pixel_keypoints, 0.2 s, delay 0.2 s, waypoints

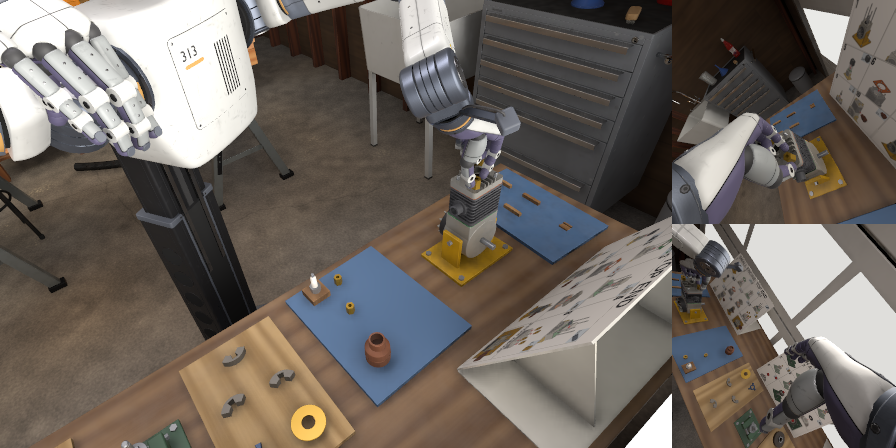R -220 -95 401, 11 74 66, 91 20 -37, 96, tips 15 -12 123, 21 106 124, 4 106 125, -13 107 122, -28 104 102. L 236 -80 723, 10 74 67, -77 48 -42, 9, tips 15 -30 124, 15 -64 125, 7 -43 74, -10 -41 66, -22 -39 59. Base. Camera 668, -10 -74 -67

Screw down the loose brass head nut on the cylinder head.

R189136503 L648330501635433504643424499t500493500i500502499m500499499r500500500l500500500 B500500500
